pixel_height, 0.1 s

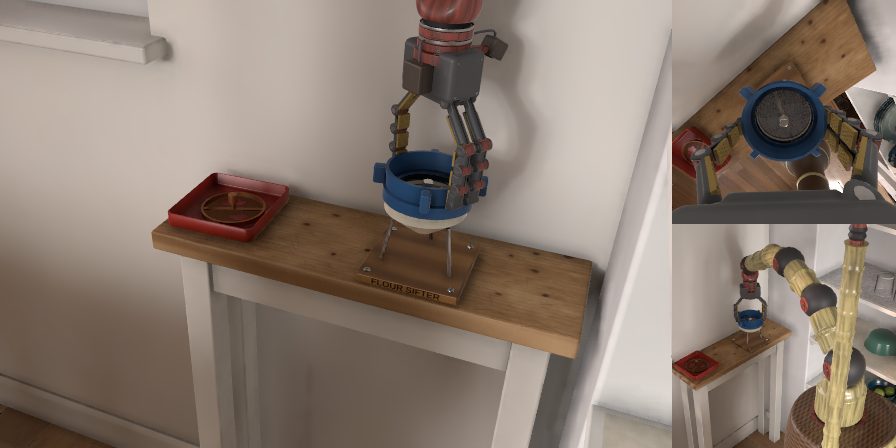R 132 403 808, -1 100 0, 55 0 -84, 114. Camera 538, 1 50 86, 100 -3 0

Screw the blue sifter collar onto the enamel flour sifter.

R427182131500500500486
